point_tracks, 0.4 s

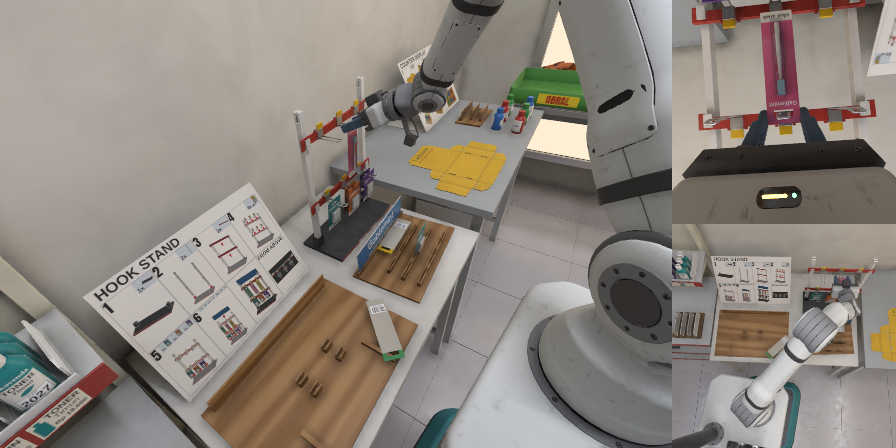R 41 -260 825, -69 8 72, -56 56 -60, 45. Base. Camera 1415, -8 -76 -64
0: (388.4, 107.0, 0.739)
1: (357.4, 118.3, 0.845)
2: (344.1, 127.7, 0.806)
base: (0.000, 0.000, 0.000)

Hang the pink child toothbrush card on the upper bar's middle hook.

0: (386.6, 107.1, 0.742)
1: (355.8, 118.5, 0.847)
2: (342.9, 127.5, 0.809)
